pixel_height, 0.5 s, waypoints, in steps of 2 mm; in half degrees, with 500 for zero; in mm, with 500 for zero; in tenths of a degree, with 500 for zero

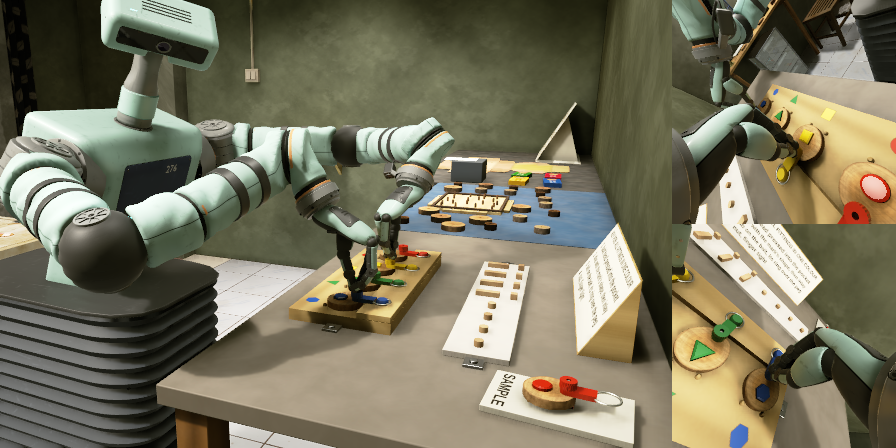R 31 267 767, 1 100 -1, 89 -1 -47, 0, tips 12 35 105, 20 39 104, 5 40 104. L 92 267 924, 1 100 -1, 60 0 80, 0, tips 12 -35 105, 19 -38 104, 5 -40 104. Base. Camera 1118, 0 23 97, 100 -1 0

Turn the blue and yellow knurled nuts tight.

R355279428501500502500t502509497i499499499m500497499 L390249428501499501500t502492497i500500500m500500500 B500500500
